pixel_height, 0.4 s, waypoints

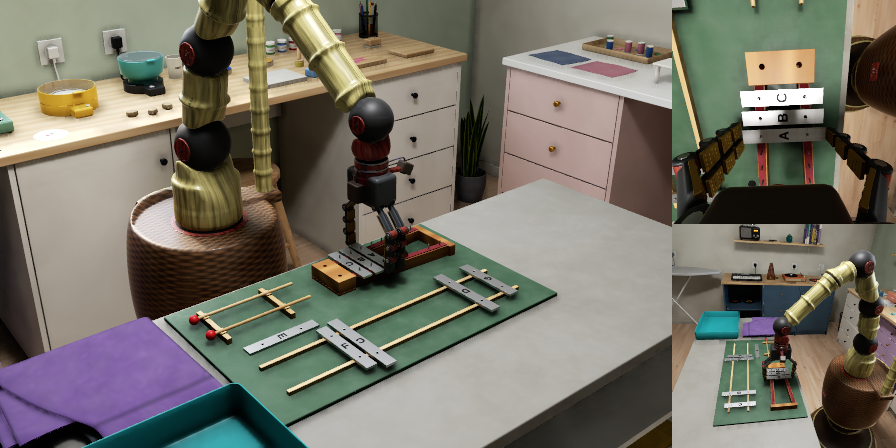R 61 749 1410, 1 100 1, -60 0 80, 122. Base. Camera 789, -1 44 90, 100 1 0

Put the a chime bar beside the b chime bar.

R371254040500499499510 B500500500
